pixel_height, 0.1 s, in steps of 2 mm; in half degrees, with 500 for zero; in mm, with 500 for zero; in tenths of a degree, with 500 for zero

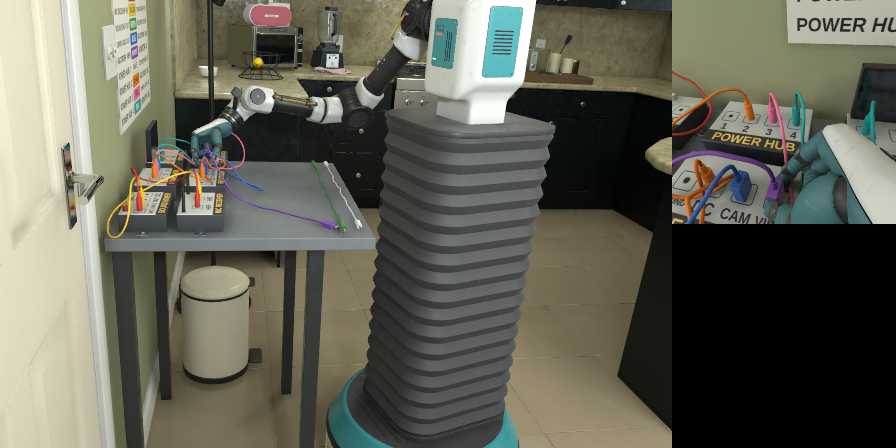R -330 426 1591, 6 78 -62, -100 2 -8, 5, tips 16 33 124, 16 61 126, 7 45 63, -11 43 55, -22 42 50. Base. Camera 1338, 2 34 94, 100 -6 0

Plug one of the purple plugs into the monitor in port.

R204164454500500498495t503537481i507460478m500500500r500500500l501500501 B500500500
